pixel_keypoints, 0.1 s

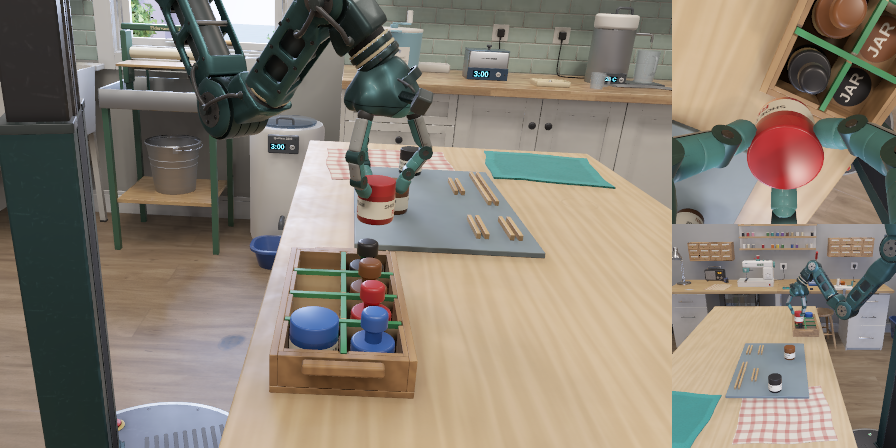R 56 -57 798, -4 94 35, -99 -7 8, 43, tips 0 -29 152, 27 15 152, -26 15 152. Base. Camera 1251, 4 -93 -35

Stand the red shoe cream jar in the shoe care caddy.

R535306436548453435510448441t500513495i484488493m515491493
